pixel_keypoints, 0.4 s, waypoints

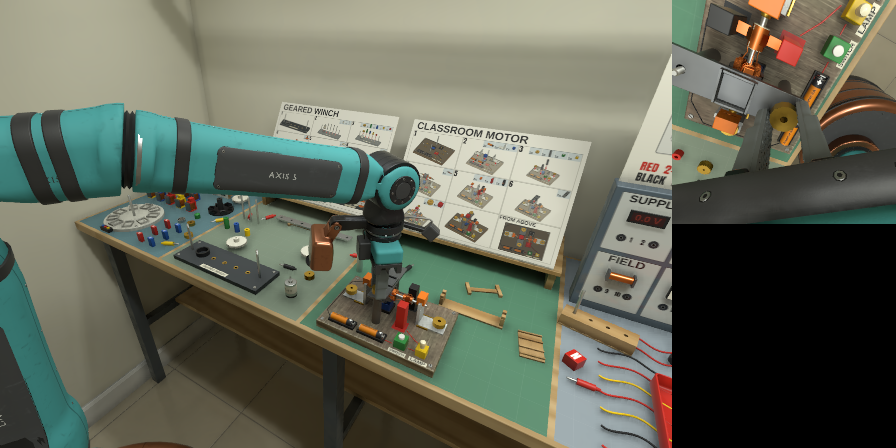R 83 124 706, -1 87 49, 12 48 -87, 25. Camera 558, 1 -87 -49

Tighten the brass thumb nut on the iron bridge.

R546514501542588485541598516
